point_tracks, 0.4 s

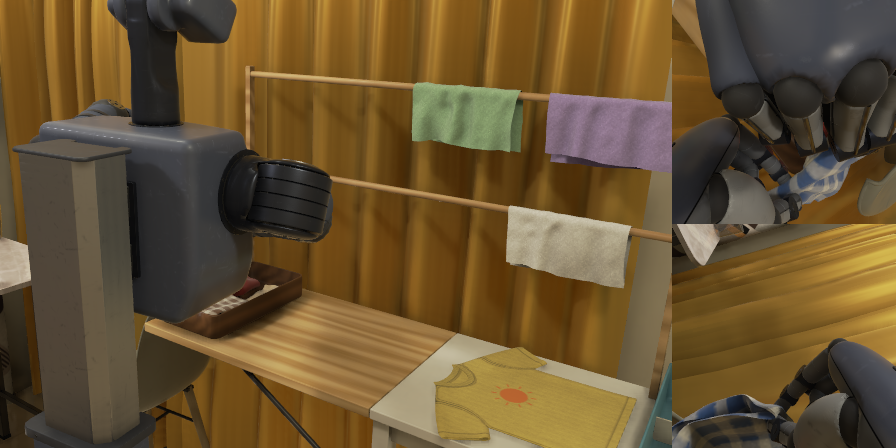R -324 35 1713, 7 47 88, -74 -57 36, 0, tips 15 40 123, 16 55 124, 7 45 63, -11 43 56, -22 41 51. L -282 18 1777, -17 68 72, -74 -57 36, 0, tips 15 -39 123, 16 -56 124, 7 -44 65, -10 -42 58, -21 -41 52. Base. Camera 680, 4 -96 -28
0: (199.1, 214.0, 1.608)
1: (213.1, 238.5, 1.710)
2: (208.0, 234.1, 1.717)
3: (0.015, 0.040, 0.123)
4: (0.016, 0.055, 0.124)
5: (0.007, 0.045, 0.063)
6: (-0.011, 0.043, 0.056)
7: (-0.022, 0.041, 0.051)
10: (233.3, 198.6, 1.691)
11: (228.2, 227.7, 1.781)
12: (233.2, 231.9, 1.774)
13: (0.015, -0.039, 0.123)
14: (0.016, -0.056, 0.124)
15: (0.007, -0.044, 0.065)
16: (-0.010, -0.042, 0.058)
17: (-0.021, -0.041, 0.052)
base: (0.000, 0.000, 0.000)

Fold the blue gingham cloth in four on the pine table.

0: (200.2, 219.9, 1.610)
1: (214.1, 244.1, 1.712)
2: (208.9, 239.7, 1.719)
3: (0.017, 0.050, 0.120)
4: (0.018, 0.046, 0.120)
5: (0.006, 0.045, 0.063)
7: (-0.021, 0.041, 0.052)
10: (234.7, 204.4, 1.694)
11: (229.5, 233.1, 1.784)
12: (234.5, 237.3, 1.776)
13: (0.016, -0.041, 0.122)
14: (0.016, -0.054, 0.124)
16: (-0.011, -0.043, 0.057)
